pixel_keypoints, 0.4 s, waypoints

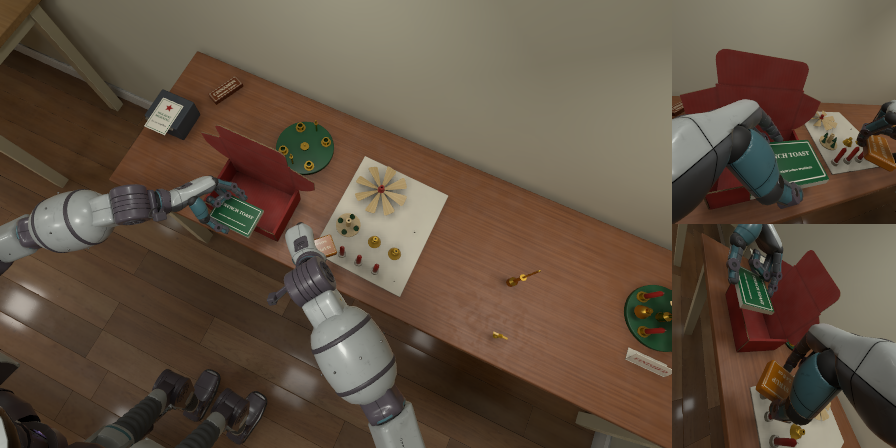R -68 69 1108, 19 21 96, -33 -90 27, 33, tips 21 21 153, 22 91 154, 9 56 78. L -279 -33 1141, 62 49 61, -44 86 -25, 53, tips 23 -8 153, 21 -107 155, 9 -56 79. Base. Camera 2057, 0 -29 -96

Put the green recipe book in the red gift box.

R462526500476547502471528498t501520497i502482496m500500500 L360444500392494502402466498t501479499i502521499m500501501 B497506502
